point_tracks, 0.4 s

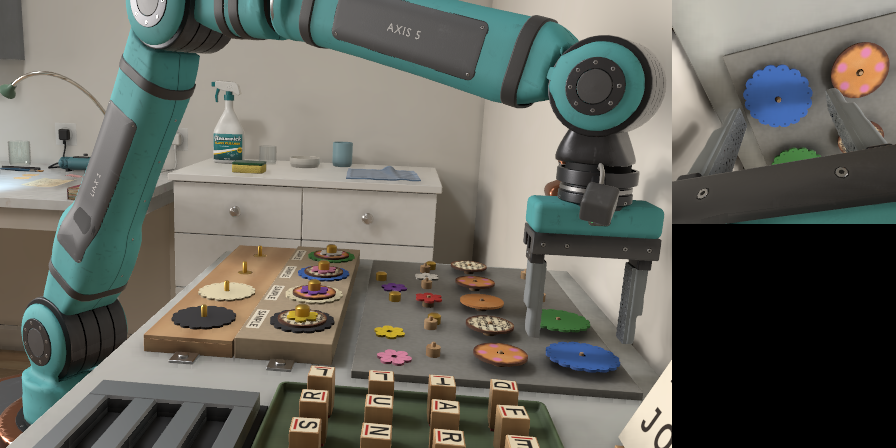R 232 97 624, -3 98 21, -99 -6 10, 75. Camera 264, 3 -98 -21
0: (592.8, 201.0, 0.598)
1: (629.7, 328.1, 0.619)
2: (527.4, 321.1, 0.628)

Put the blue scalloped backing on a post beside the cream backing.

0: (597.6, 213.8, 0.598)
1: (635.1, 340.4, 0.618)
2: (532.6, 333.7, 0.628)
